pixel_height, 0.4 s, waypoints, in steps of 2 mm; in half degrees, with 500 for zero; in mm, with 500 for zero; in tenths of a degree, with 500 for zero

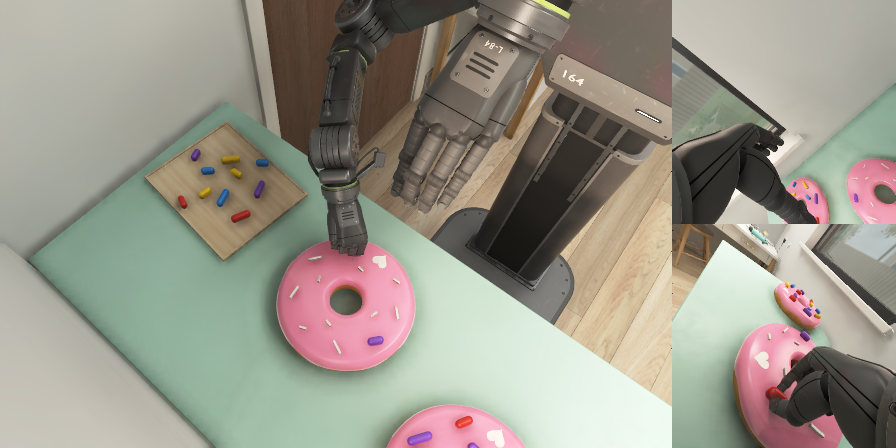R 37 821 414, 0 100 -1, 24 0 -97, 2, tips 13 29 104, 14 48 105, 6 38 53, -8 36 47, -18 35 43. L 91 358 274, 0 100 0, 63 0 77, 81, tips 13 10 103, 18 -89 104, 3 -90 105, -11 -90 102, -24 -88 86. Base. Camera 1683, 1 87 49, 100 -1 0

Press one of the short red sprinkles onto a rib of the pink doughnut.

R353245434501500500502t500499500i500501500m500500500r500500500l500500500 L433154662500500500500 B500500500
